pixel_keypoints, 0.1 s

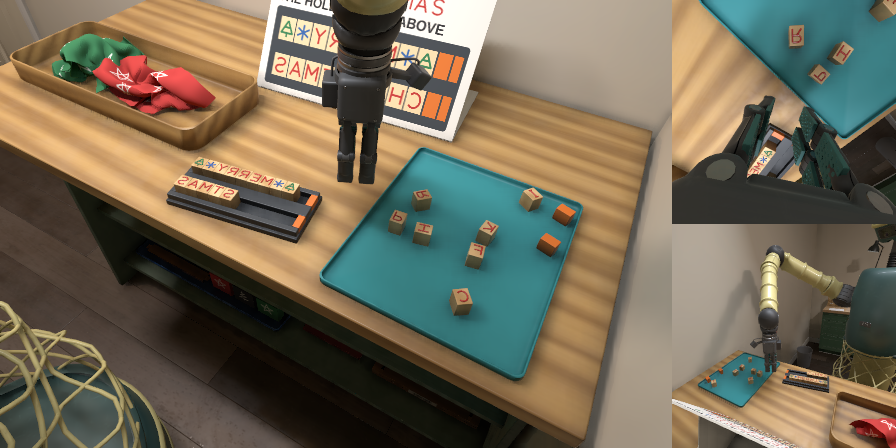R 30 -90 670, -2 69 73, -8 72 -69, 35. Base. Camera 523, 1 -69 -73

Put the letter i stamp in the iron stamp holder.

R577290507563386506569422507 B500500500
